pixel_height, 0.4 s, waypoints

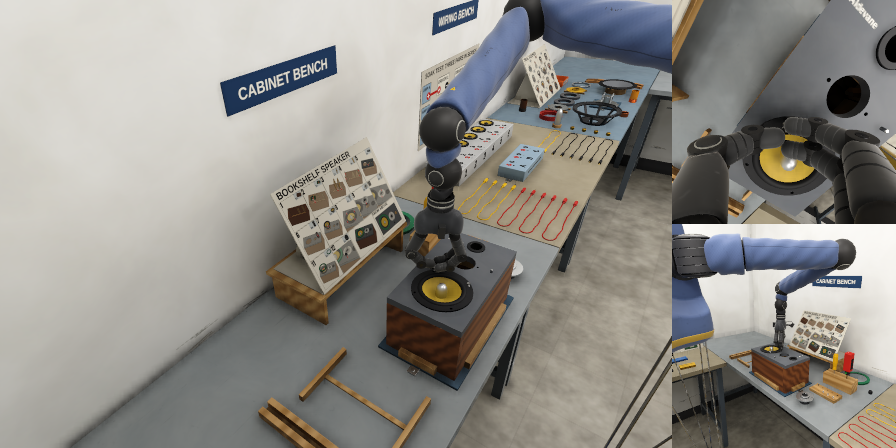R 203 689 813, 0 100 0, 100 0 -5, 0, tips 0 -10 158, 15 9 160, -15 8 159. Base. Camera 890, -3 56 83, 100 6 0

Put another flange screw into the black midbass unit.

R433268193t500501499i500497498m500500500 B500500500
